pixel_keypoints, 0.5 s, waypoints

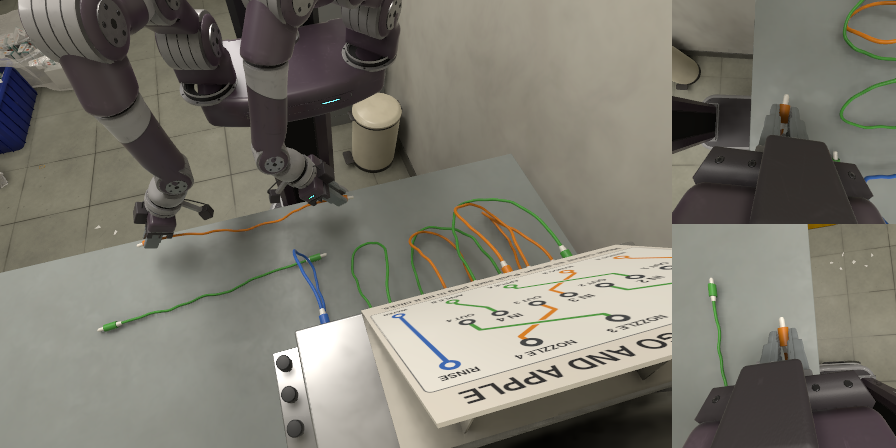R -419 35 798, -51 58 63, -33 -81 48, 14. L 8 -65 841, 60 32 73, 12 87 -47, 14. Base. Camera 1625, -4 -49 -87

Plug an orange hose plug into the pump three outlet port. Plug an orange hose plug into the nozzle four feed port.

R363466366356544365350534355 L492438409525494399529482389 B500500500
